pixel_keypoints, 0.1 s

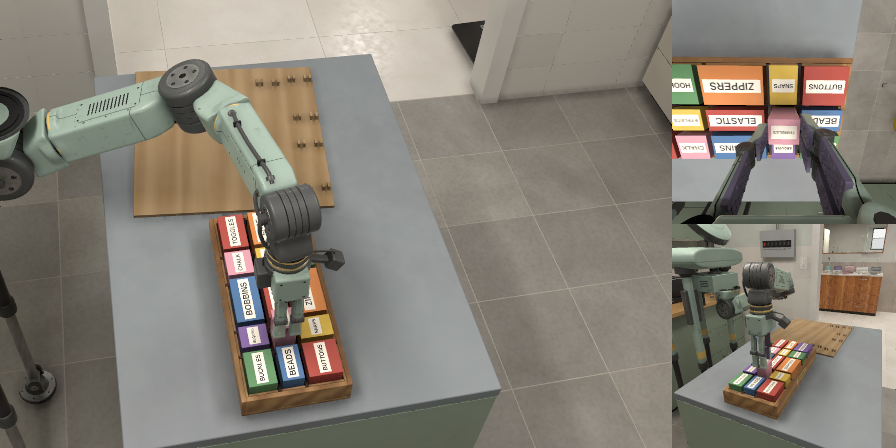R -82 143 1365, -8 64 76, 23 75 -62, 38. Base. Camera 2136, 8 -64 -76

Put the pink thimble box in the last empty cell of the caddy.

R450572507444620505450659509 B500500500
